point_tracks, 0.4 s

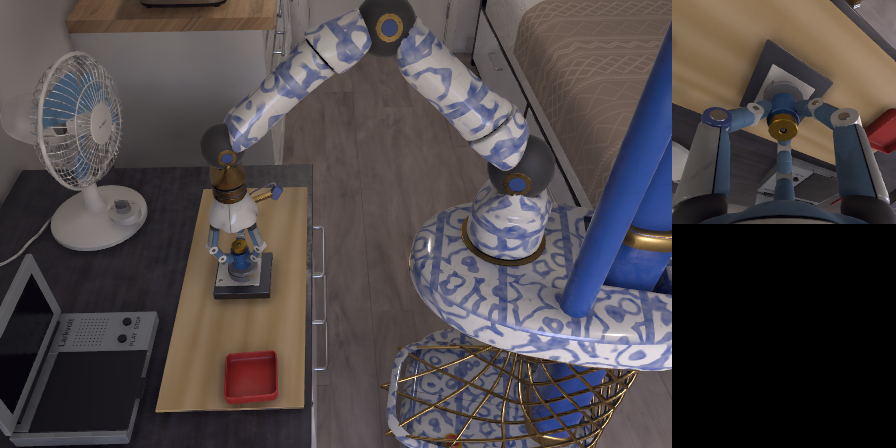R -188 56 1144, 0 73 68, 3 68 -73, 28, tips 0 -24 145, 19 10 145, -18 11 145. Base. Camera 911, -1 -73 -69
0: (231.2, 205.2, 1.062)
1: (239.8, 242.7, 1.161)
2: (237.5, 260.6, 1.126)
3: (0.000, -0.024, 0.145)
4: (0.019, 0.010, 0.145)
5: (-0.018, 0.011, 0.145)
base: (0.000, 0.000, 0.000)

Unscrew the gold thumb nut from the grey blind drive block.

0: (230.5, 204.6, 1.063)
1: (239.8, 242.1, 1.163)
2: (236.8, 259.4, 1.129)
4: (0.019, 0.011, 0.145)
